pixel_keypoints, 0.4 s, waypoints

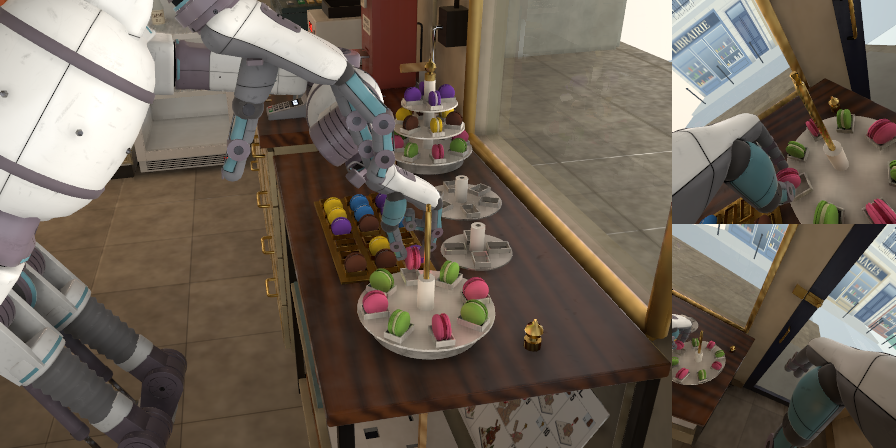R -33 -62 669, 3 88 47, 100 -4 1, 119, tips 21 -14 152, 30 130 154, 6 130 155. L 136 44 1179, 4 88 47, -98 11 -13, 8, tips 21 -38 153, 24 -78 155, 9 -55 80. Base. Camera 1563, -4 -88 -47

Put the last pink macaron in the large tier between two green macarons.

R459228500399412501535403499t500500500i500500500m500500500 L576459505569550505581548505t501494499i500505498m500500500 B500499500
